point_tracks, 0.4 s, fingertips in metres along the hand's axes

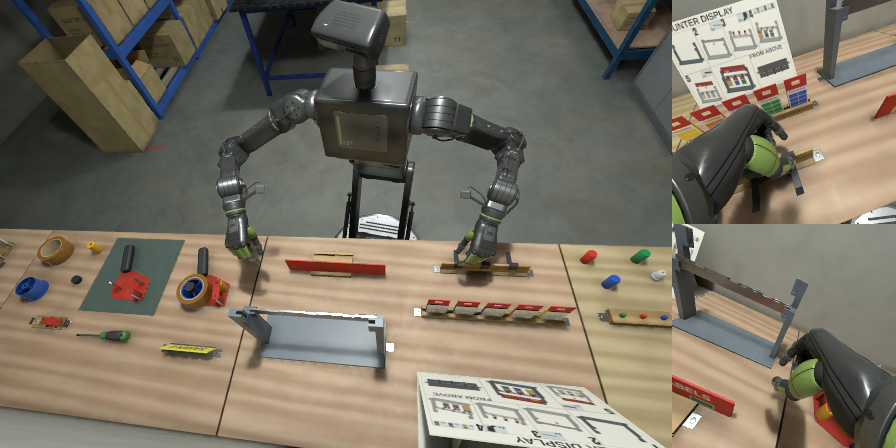R -237 97 987, 40 72 56, -14 66 -74, 10, tips 15 29 124, 15 64 126, 6 43 74, -10 40 66, -22 39 60. L 377 99 987, -30 54 79, 10 -80 59, 15, tips 15 -26 124, 15 -68 125, 6 -44 74, -10 -40 66, -21 -40 59. Base. Camera 1011, -13 -55 -83
0: (234.3, 226.7, 0.920)
1: (258.6, 251.4, 0.998)
2: (255.5, 258.6, 0.976)
3 thumb: (0.015, 0.029, 0.124)
4 index: (0.015, 0.064, 0.126)
5 middle: (0.006, 0.043, 0.074)
6 ring: (-0.010, 0.040, 0.066)
7 little: (-0.022, 0.039, 0.060)
10: (485.3, 235.4, 0.892)
11: (458.5, 250.7, 0.997)
12: (460.0, 260.6, 0.976)
13 thumb: (0.015, -0.026, 0.124)
14 index: (0.015, -0.068, 0.125)
15 middle: (0.006, -0.044, 0.074)
16 ring: (-0.010, -0.040, 0.066)
17 little: (-0.021, -0.040, 0.059)
base: (0.000, 0.000, 0.000)

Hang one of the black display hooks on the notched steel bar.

0: (234.1, 226.8, 0.920)
1: (258.4, 251.5, 0.999)
2: (255.4, 258.6, 0.977)
3 thumb: (0.015, 0.030, 0.125)
5 middle: (0.006, 0.044, 0.075)
7 little: (-0.021, 0.039, 0.060)
10: (485.2, 237.6, 0.897)
11: (458.7, 252.5, 1.002)
12: (460.2, 262.4, 0.982)
17 little: (-0.022, -0.040, 0.059)
